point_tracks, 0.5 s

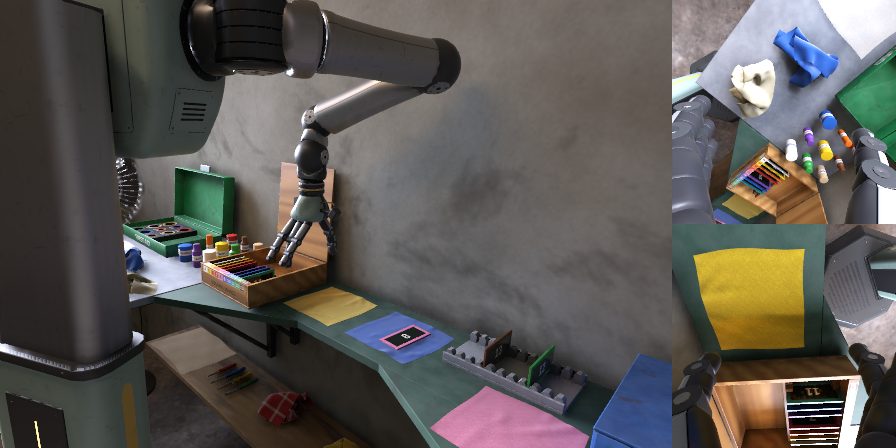R -59 73 1023, -2 97 25, -71 16 -69, 123, tips 0 -71 145, 23 102 130, 0 70 147, -23 102 129. L -605 -147 1176, -2 97 23, 8 -23 97, 126, tips 0 76 145, 23 -74 147, 0 -74 147, -23 -74 147. Base. Camera 454, 2 -97 -24
0: (310.5, 204.3, 0.993)
1: (331.6, 247.5, 1.072)
2: (286.7, 260.2, 0.974)
3: (0.000, -0.071, 0.145)
4: (0.023, 0.102, 0.130)
5: (0.000, 0.070, 0.147)
6: (-0.023, 0.102, 0.129)
10: (110.5, 124.6, 1.149)
11: (129.4, 166.7, 1.247)
12: (98.4, 172.5, 1.106)
13: (0.000, 0.076, 0.145)
14: (0.023, -0.074, 0.147)
15: (0.000, -0.074, 0.147)
16: (-0.023, -0.074, 0.147)
base: (0.000, 0.000, 0.000)

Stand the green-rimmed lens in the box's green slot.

0: (355.8, 209.0, 0.935)
1: (374.8, 254.3, 1.014)
2: (331.5, 268.5, 0.916)
10: (110.9, 124.5, 1.148)
11: (129.6, 166.6, 1.247)
12: (98.7, 172.4, 1.105)
